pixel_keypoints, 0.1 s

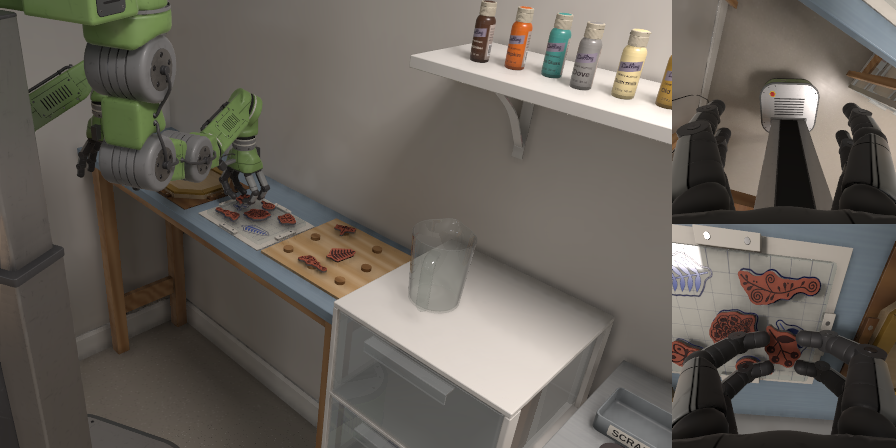R -241 -63 1671, -6 88 47, -80 -33 51, 25, tips 19 -21 130, 18 20 130, -18 19 131, -18 -20 131. L -517 -112 1474, -7 88 47, 94 22 -26, 126, tips 18 74 147, 18 -74 147, -18 -74 147, -18 74 147. Base. Camera 784, 7 -88 -47

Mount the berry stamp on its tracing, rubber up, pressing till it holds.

R406401504410466507402461502t500502499i500493497m500495498r500508496 L273353500 B500500500
